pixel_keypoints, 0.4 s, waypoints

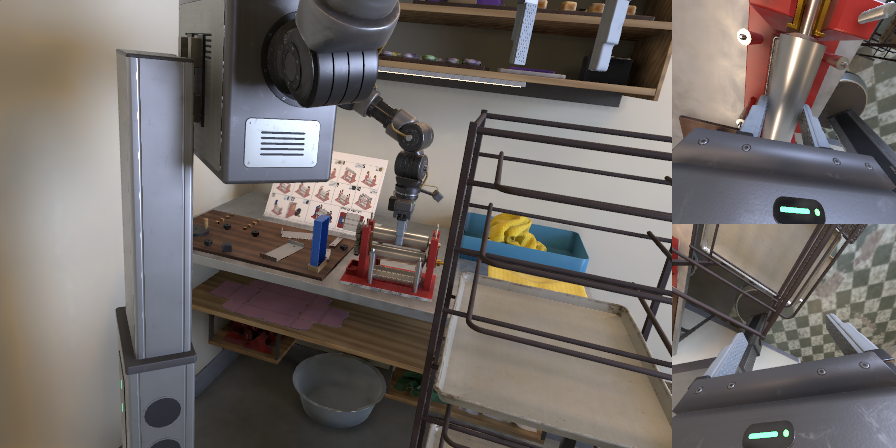R 269 -204 604, -10 94 32, 45 33 -83, 110. L 181 39 1395, -10 94 32, -25 29 -92, 44. Base. Camera 1423, 10 -94 -32

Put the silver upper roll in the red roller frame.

R743113498678247498765254498 L569460501560526496564515504 B500500500
